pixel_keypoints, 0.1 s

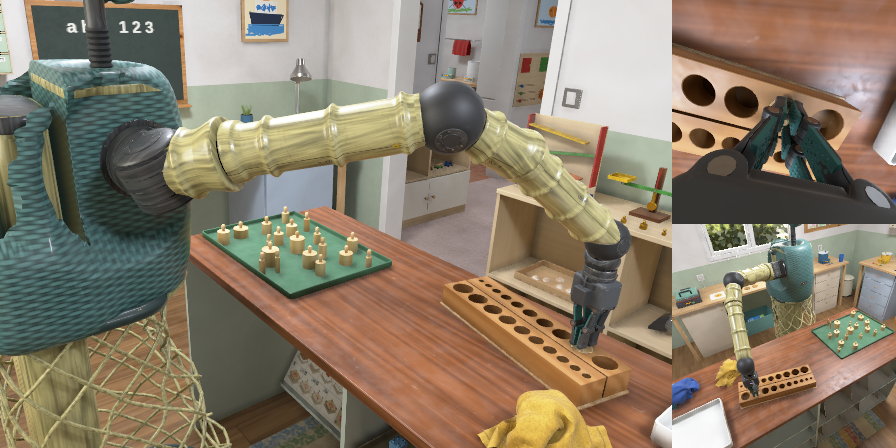R 539 247 1204, -4 93 35, 42 34 -84, 6. Base. Camera 727, 3 -93 -36

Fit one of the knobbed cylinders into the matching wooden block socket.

R757594501738660507753675495 B500500500
